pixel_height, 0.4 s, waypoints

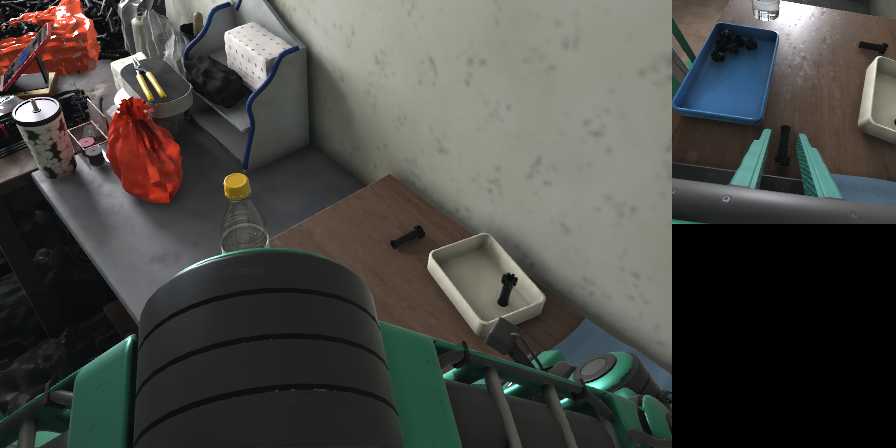R 136 701 403, -39 80 46, 77 1 63, 38. Camera 720, 0 70 72, 100 0 0

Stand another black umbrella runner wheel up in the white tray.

R444402017501499499462
